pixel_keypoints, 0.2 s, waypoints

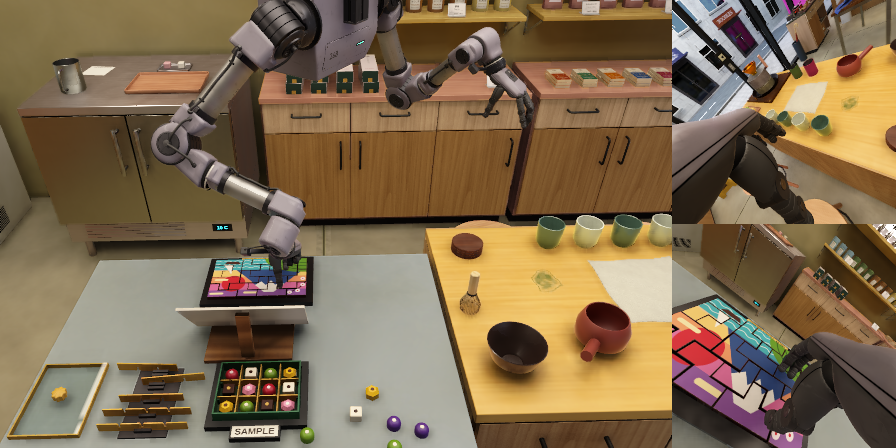R -144 131 1395, 1 82 57, -2 -57 82, 54, tips 15 12 124, 24 81 126, 5 81 125, -11 40 66, -27 38 59. L 492 -307 1557, 1 82 57, -83 -32 47, 96, tips 15 12 123, 26 -105 124, 5 -106 125, -16 -106 122, -40 -102 103. Base. Camera 953, -1 -82 -57

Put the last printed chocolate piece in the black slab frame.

R440508495442580492445550497t500500500i500500500m500500500r500500500l500500500 L674281500 B500500500
